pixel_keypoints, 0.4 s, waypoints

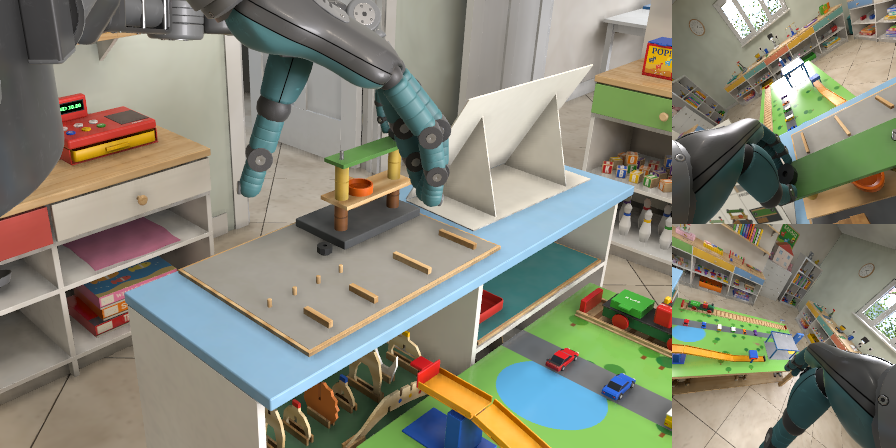R 1 -31 508, -1 90 44, 100 -3 7, 96, tips 15 -12 123, 21 106 124, 4 106 125, -13 107 122. L 118 -187 1478, -2 89 45, -83 -26 50, 27, tips 14 -24 124, 24 -67 125, 7 -67 126, -10 -42 58. Base. Camera 682, 1 -90 -44

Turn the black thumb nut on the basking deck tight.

R502159500 L562268500544357494572358507t501502500i500495500m500495500r500501506
